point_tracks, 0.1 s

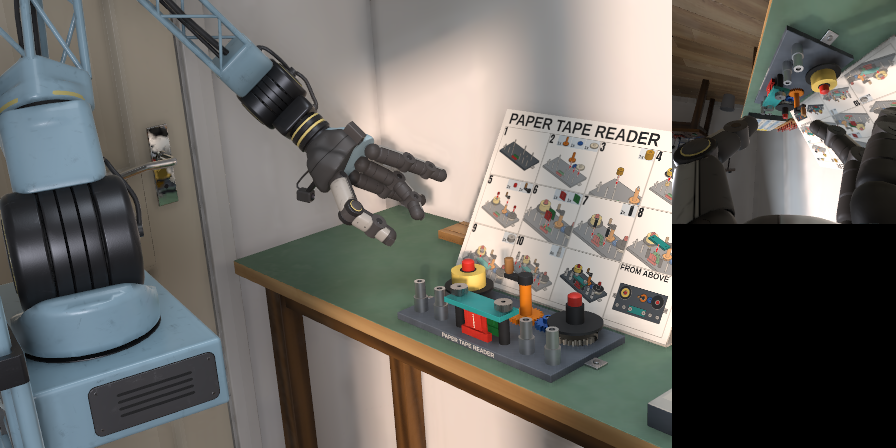R 95 -6 1410, 70 70 -12, 51 -37 78, 70, tips 0 -48 175, 30 122 159, 0 46 177, -30 125 157. Base. Camera 621, -9 -94 -32
0: (342.1, 163.7, 1.425)
1: (384.1, 230.2, 1.375)
2: (411.3, 208.3, 1.445)
3: (0.000, -0.048, 0.175)
4: (0.030, 0.122, 0.159)
5: (0.000, 0.046, 0.177)
6: (-0.030, 0.125, 0.157)
base: (0.000, 0.000, 0.000)

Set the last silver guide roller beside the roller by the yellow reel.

0: (334.6, 167.4, 1.417)
1: (376.5, 234.3, 1.367)
2: (404.3, 212.2, 1.437)
3: (0.000, -0.048, 0.174)
4: (0.030, 0.125, 0.156)
